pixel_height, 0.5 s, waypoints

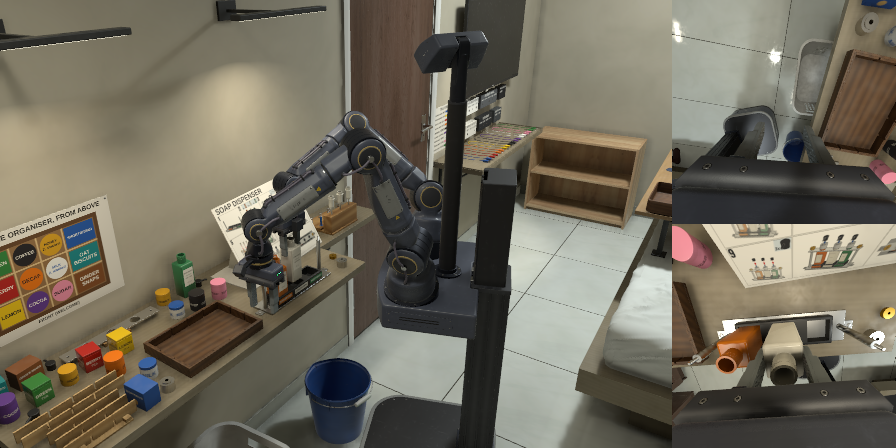R -166 828 1641, -1 100 0, 58 0 82, 49. L -203 787 1246, 0 100 0, -86 0 51, 55. Base. Camera 982, -1 41 91, 100 2 0

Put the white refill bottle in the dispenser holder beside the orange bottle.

R291251143499501499490 L263304195500500500500 B500500500
